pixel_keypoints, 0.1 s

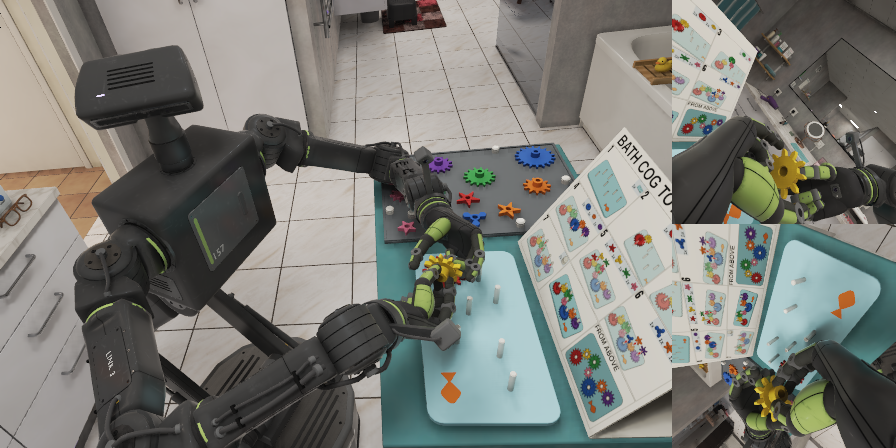R 153 80 715, 39 -66 64, 45 75 49, 12, tips 14 35 123, 24 61 125, 6 61 124, -10 43 56, -22 42 51. L 162 67 727, -47 62 -63, -86 -16 48, 49, tips 15 -3 124, 15 -90 125, 6 -44 74, -10 -40 66, -21 -39 59. Base. Camera 738, -12 -76 -64

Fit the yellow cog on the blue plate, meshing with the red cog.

R579676500600571504604585496t503519493i497488495m500491496r500499500l501499500 L629492500585558500629572500t500500500m500500500r500500499l500500500 B500500500
